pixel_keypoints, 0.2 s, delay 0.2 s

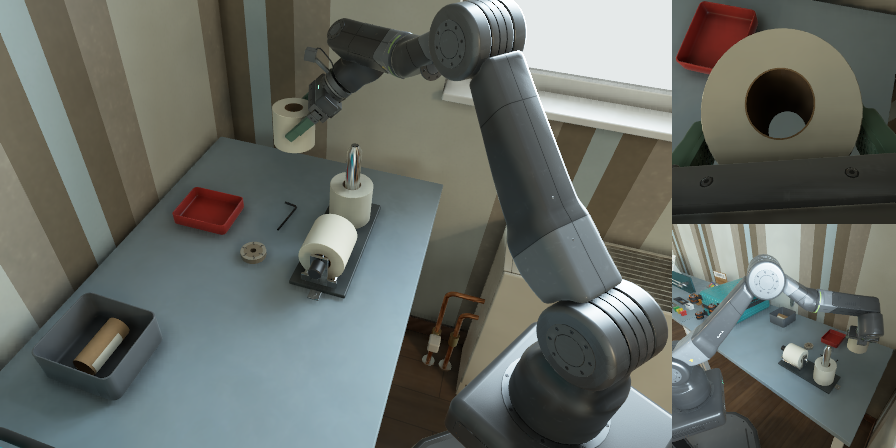R -99 -229 1127, -73 51 45, -2 -68 74, 89. Camera 1530, 4 -74 -67

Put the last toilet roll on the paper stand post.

R521268420479342423479307424
